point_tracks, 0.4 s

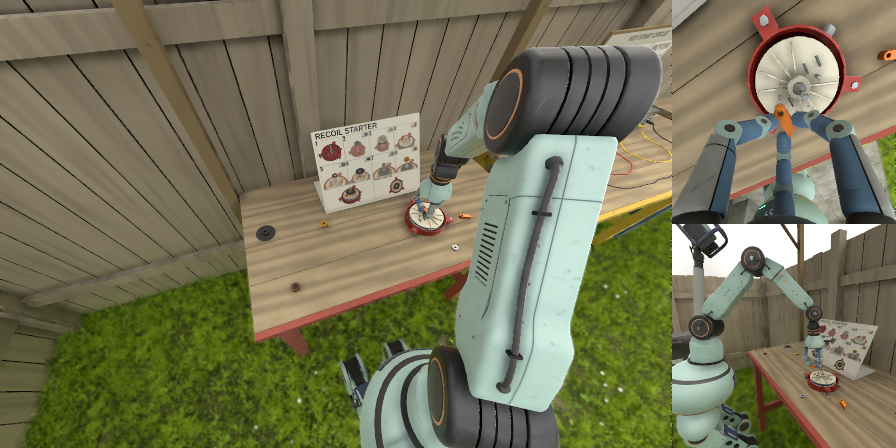R 312 -46 777, 5 57 82, 75 51 -41, 17, tips 0 -15 146, 16 9 147, -14 8 145. Base. Camera 1492, 0 -59 -81
0: (435.6, 185.2, 0.679)
1: (420.0, 207.1, 0.785)
2: (429.7, 212.3, 0.770)
3: (0.000, -0.015, 0.146)
4: (0.016, 0.009, 0.147)
5: (-0.014, 0.008, 0.145)
base: (0.000, 0.000, 0.000)

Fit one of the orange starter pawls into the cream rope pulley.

0: (433.2, 190.2, 0.696)
1: (420.2, 211.9, 0.799)
2: (425.9, 215.0, 0.790)
3: (0.000, -0.012, 0.145)
4: (0.009, 0.004, 0.144)
5: (-0.011, 0.009, 0.145)
